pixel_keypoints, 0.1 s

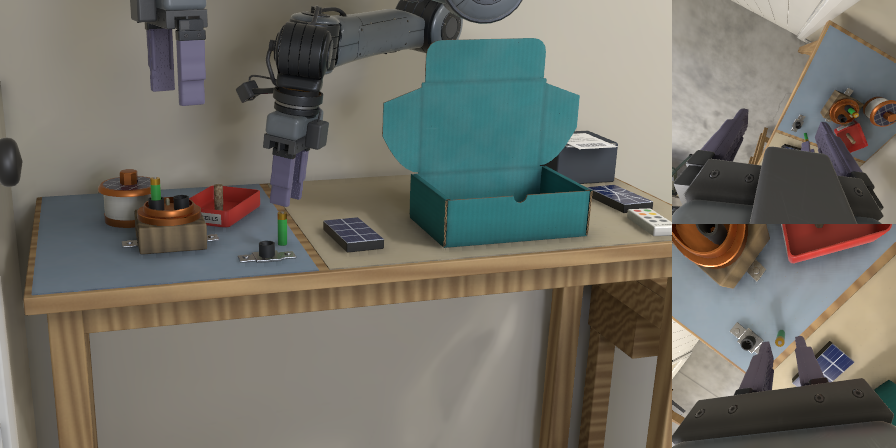R -72 -45 1352, -13 93 35, 37 -28 89, 32. L -188 -161 1100, -1 95 31, -47 -28 84, 94. Base. Camera 453, 1 -95 -31

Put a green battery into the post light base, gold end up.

R459333500442459500457446500 L336143500 B500500500
